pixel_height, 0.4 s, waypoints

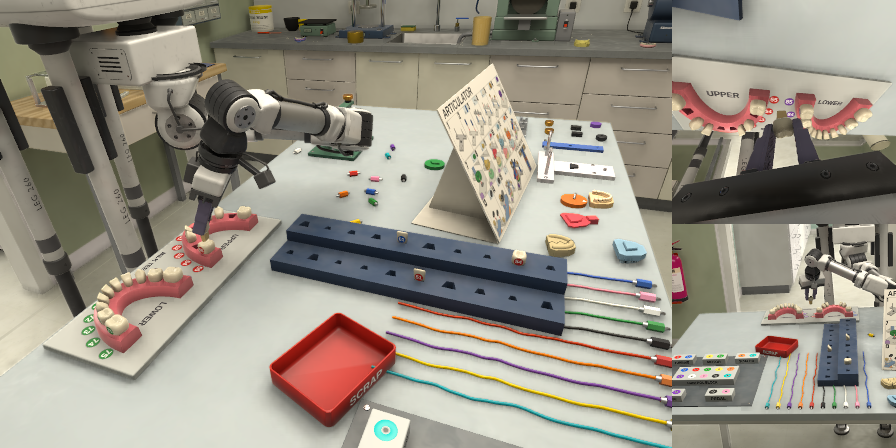R -258 401 689, -40 92 1, -1 0 -100, 25. Base. Camera 531, -3 52 86, 100 5 0

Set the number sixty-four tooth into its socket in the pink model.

R201221130500500500475 B487533500
